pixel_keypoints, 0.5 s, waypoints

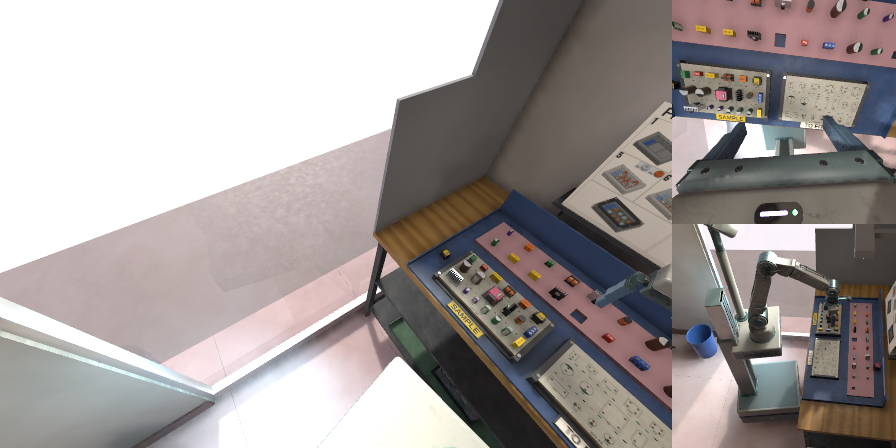R 540 177 468, 0 63 78, 68 57 -46, 110. Base. Head 47 51. Camera 1530, 0 -63 -78

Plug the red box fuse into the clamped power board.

R870604500762609500850691500 B549497436
